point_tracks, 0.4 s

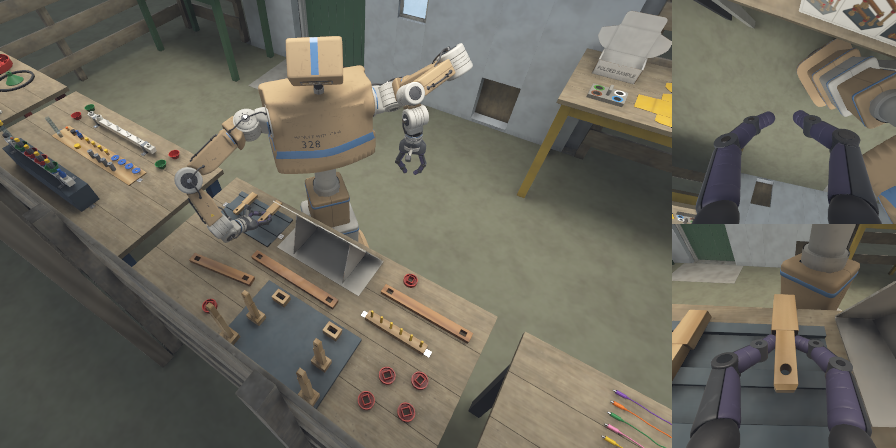R -308 -39 1671, 52 -29 80, 82 43 -38, 15, tips 0 -15 145, 0 17 146. L 275 -197 1404, 8 62 78, -95 -17 24, 20, tips 0 19 146, 0 -18 147. Base. Camera 2200, -4 -61 -79
0: (245.5, 222.1, 1.575)
1: (262.0, 212.5, 1.678)
2: (267.9, 215.8, 1.664)
3: (0.000, -0.015, 0.145)
4: (0.000, 0.017, 0.146)
10: (411.7, 144.2, 1.310)
11: (403.9, 168.8, 1.409)
12: (414.9, 170.4, 1.399)
13: (0.000, 0.019, 0.146)
14: (0.000, -0.018, 0.147)
base: (0.000, 0.000, 0.000)

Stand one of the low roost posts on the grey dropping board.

0: (246.5, 224.1, 1.526)
1: (263.8, 219.3, 1.634)
2: (267.3, 221.2, 1.626)
3: (0.000, 0.017, 0.126)
4: (0.000, -0.030, 0.114)
10: (411.8, 144.2, 1.310)
11: (403.9, 168.9, 1.409)
12: (414.9, 170.4, 1.399)
14: (0.000, -0.019, 0.147)
